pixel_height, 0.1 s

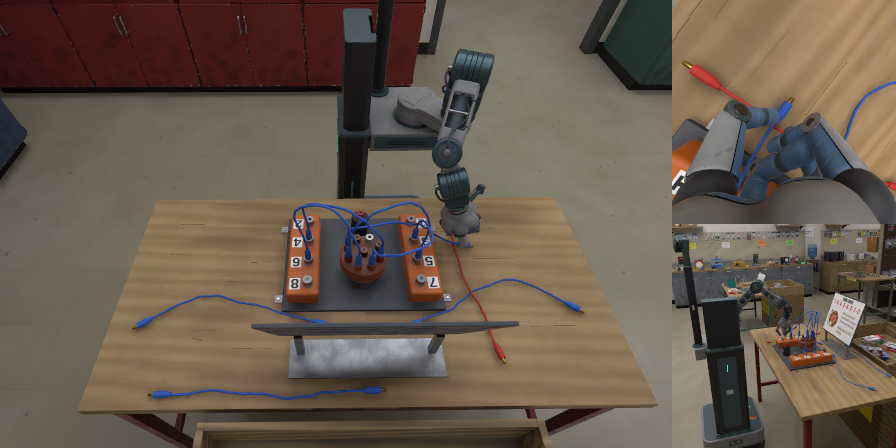R 386 929 689, 35 94 5, -7 8 -99, 16, tips 0 -22 156, -15 0 130, 0 13 156, 23 0 97. Base. Camera 990, 0 78 62, 100 0 0

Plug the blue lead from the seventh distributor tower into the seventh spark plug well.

R462236060500500500507t500496501i498500498m500502502r501500502 B500500500
